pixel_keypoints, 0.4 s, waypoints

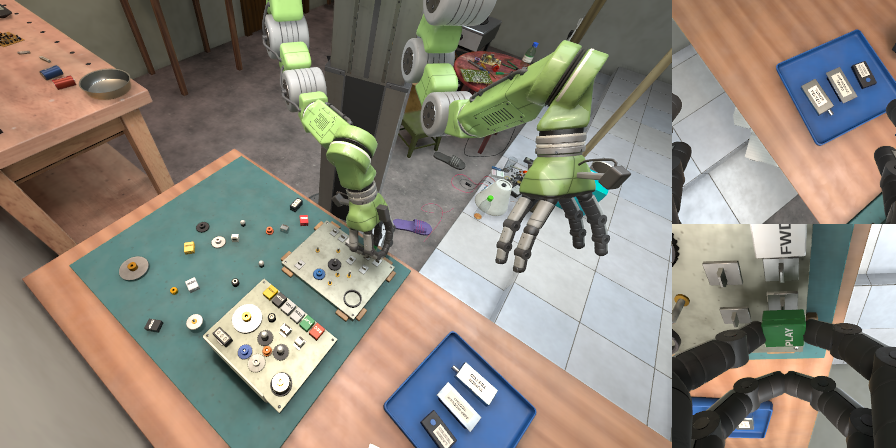R 93 60 730, 26 77 58, 63 -59 51, 19, tips 18 -17 145, 18 18 145, -18 5 141, -18 -5 141. L 336 44 499, 9 96 25, -97 14 -20, 126, tips 18 74 147, 18 -74 147, -18 -74 147, -18 74 147. Base. Camera 1518, 8 -60 -80

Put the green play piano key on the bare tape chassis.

R528477504535544509542534499t500527486i500462479m500477486r500522486 L719425500 B500500500
